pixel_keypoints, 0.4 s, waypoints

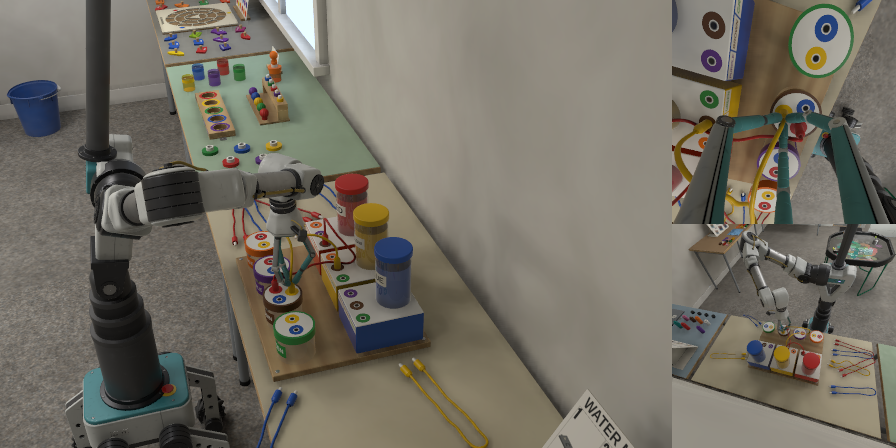R -109 133 1822, 4 84 54, -100 6 -1, 5, tips 0 -10 198, 7 5 198, -7 3 198. Base. Camera 1224, -3 -84 -54

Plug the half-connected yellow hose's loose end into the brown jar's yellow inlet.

R450529503458590503450591503t500505499i494496498m507498499 B500500500
